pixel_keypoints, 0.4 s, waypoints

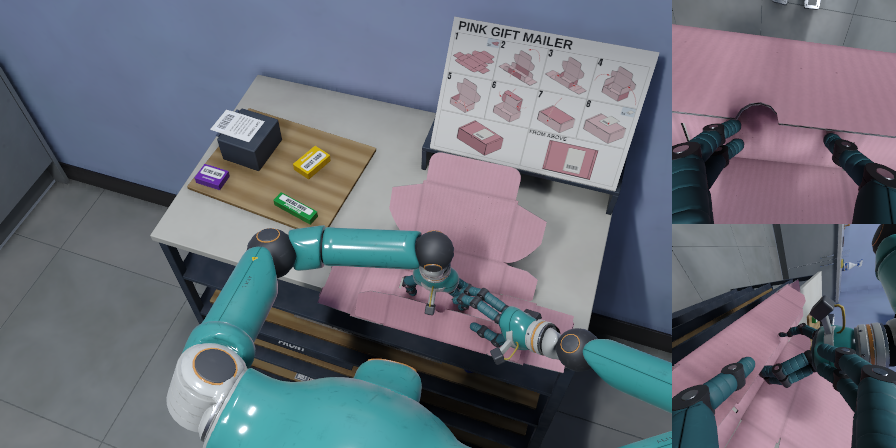R 261 174 1327, -63 -16 76, -41 -76 -50, 68, tips 0 -41 145, 12 44 147, -12 44 147. L 214 152 1440, 16 44 89, -95 -17 25, 89, tips 0 52 146, 12 -54 147, -12 -52 147. Base. Camera 2129, -8 -60 -80

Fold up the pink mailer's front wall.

R684652504640652505625604503t500499501i500500500m500500500 L597578504575602503622616504t500500500i500503500m500499500 B500500500
